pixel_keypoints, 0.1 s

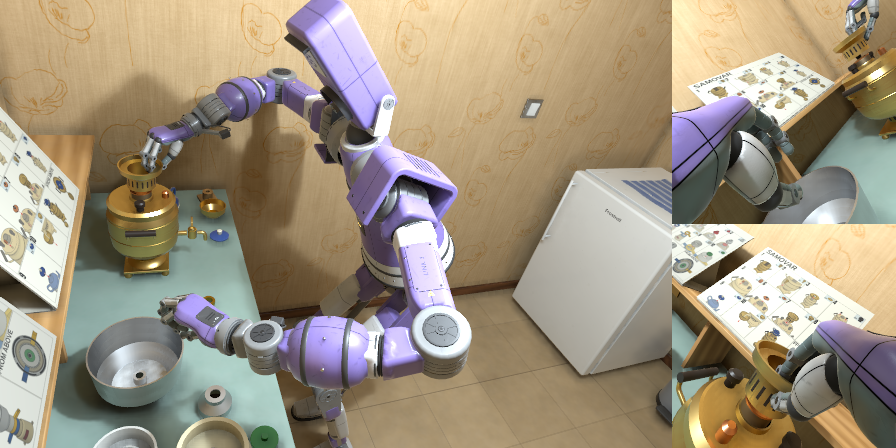R -462 -139 1170, -47 87 16, -52 -12 -85, 2, tips 16 38 124, 24 55 125, 7 55 125, -10 43 55. L -308 194 897, -69 39 61, 58 80 14, 34, tips 15 -23 124, 24 -71 125, 6 -71 125, -10 -40 66. Base. Camera 909, 16 -81 -56

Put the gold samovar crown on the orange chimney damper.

R336354501320419498316417504t501514495i499494498m498491495r500500500 L374622500349661500334633500t500500500i500500500m500499500r500500500 B500500500
